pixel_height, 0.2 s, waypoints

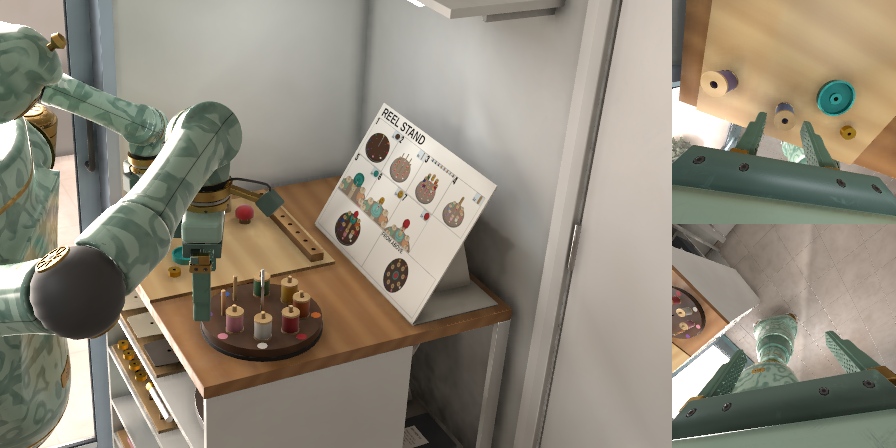R -131 720 1154, 0 100 0, 5 0 -100, 110. L -324 1018 1866, 1 100 0, 61 -1 -79, 48. Base. Camera 1086, 2 47 88, 100 -5 0

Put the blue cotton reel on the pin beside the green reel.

R204285366 L148228050 B500500500
